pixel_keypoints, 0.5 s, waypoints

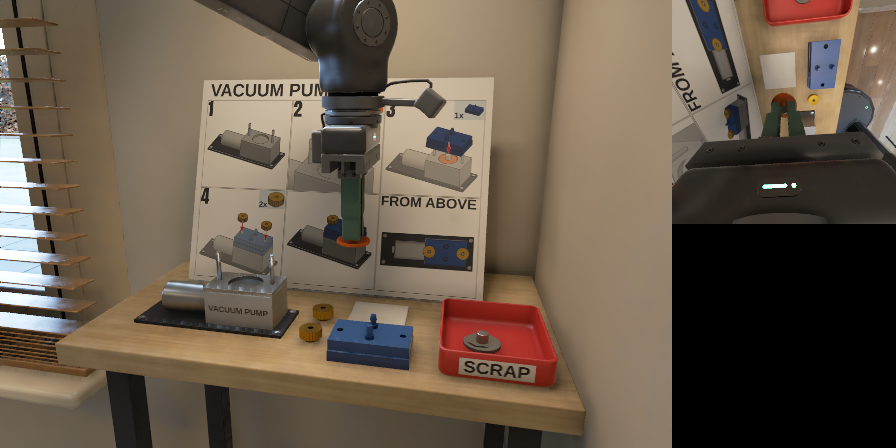R 20 4 590, 1 97 26, -23 26 -94, 10. Camera 273, 0 -97 -26

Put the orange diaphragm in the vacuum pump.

R414341487422494480416501495
